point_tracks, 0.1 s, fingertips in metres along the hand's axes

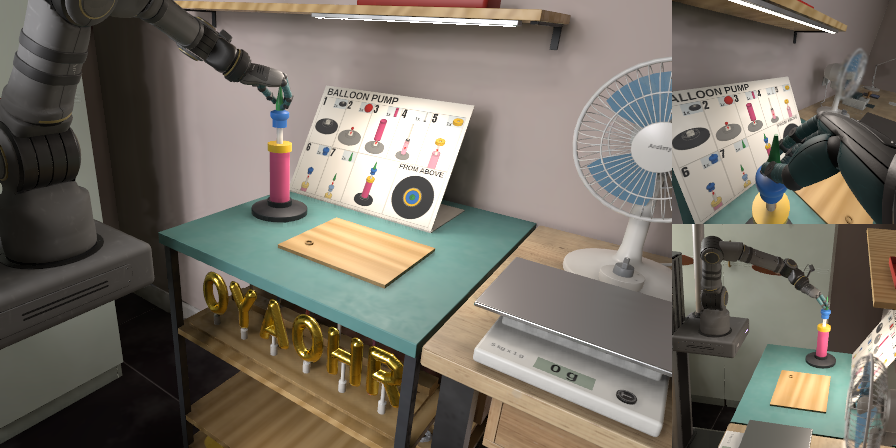R -121 -265 1056, 18 47 87, 98 3 -21, 9, tips 19 26 104, 18 49 106, 2 45 106. Base. Camera 1300, 5 -92 -38
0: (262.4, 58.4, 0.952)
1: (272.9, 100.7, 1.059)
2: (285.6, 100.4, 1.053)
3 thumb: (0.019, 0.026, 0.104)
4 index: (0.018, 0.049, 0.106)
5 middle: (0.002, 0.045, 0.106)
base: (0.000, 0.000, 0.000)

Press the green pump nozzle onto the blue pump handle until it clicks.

0: (262.6, 57.6, 0.953)
1: (272.6, 100.2, 1.060)
2: (286.3, 100.0, 1.053)
3 thumb: (0.018, 0.024, 0.104)
4 index: (0.017, 0.050, 0.106)
5 middle: (0.002, 0.047, 0.106)
